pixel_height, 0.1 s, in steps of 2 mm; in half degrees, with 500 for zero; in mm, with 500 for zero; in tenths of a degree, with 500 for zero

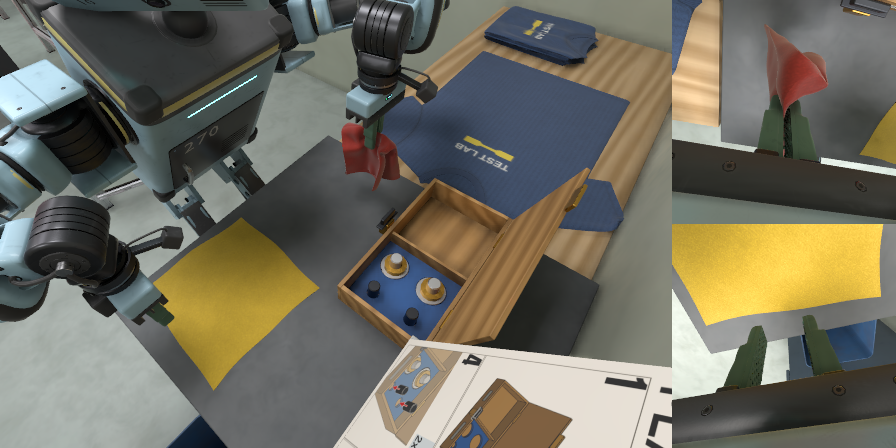R -297 518 205, 1 100 -1, 76 -1 -65, 36. L 63 446 517, -1 100 0, -66 0 -76, 4. Base. Camera 1464, -1 81 58, 100 2 0

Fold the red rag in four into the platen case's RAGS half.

R156308473500500500500 L396132511501500500496 B500500500
